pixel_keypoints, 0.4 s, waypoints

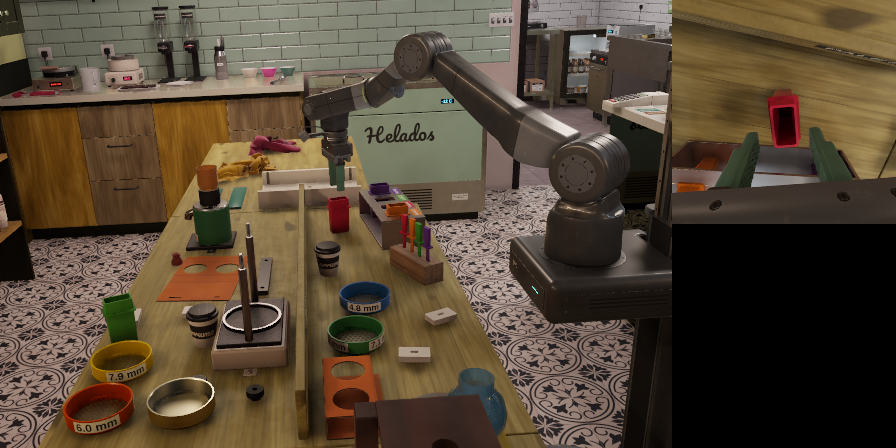R 3 -111 1829, 4 94 34, -33 -31 89, 48. Base. Camera 657, -4 -94 -34

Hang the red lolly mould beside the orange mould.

R499400509505467509497456509 B500500500
